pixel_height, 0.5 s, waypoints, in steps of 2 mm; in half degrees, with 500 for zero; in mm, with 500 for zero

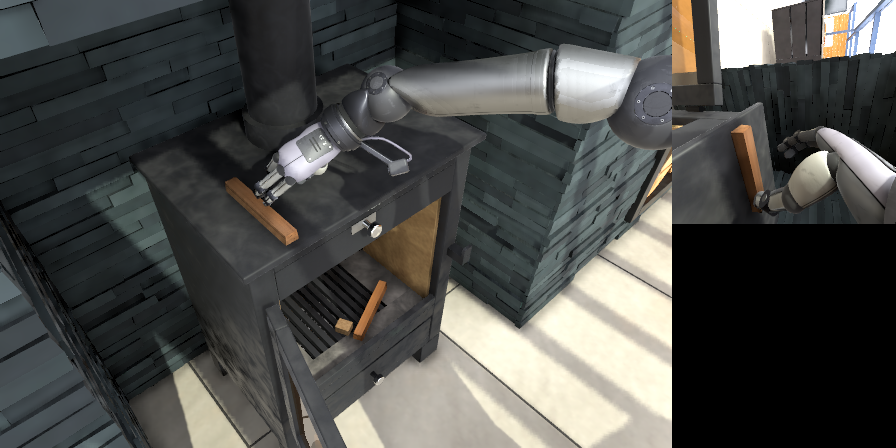R -93 469 576, -47 80 37, -72 -11 -69, 54, tips 12 6 105, 20 73 105, 5 73 105, -8 34 55. Camera 1252, -3 69 73, 100 4 0

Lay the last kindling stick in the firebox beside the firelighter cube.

R264185392500498501501t500500500i500500500r500500500
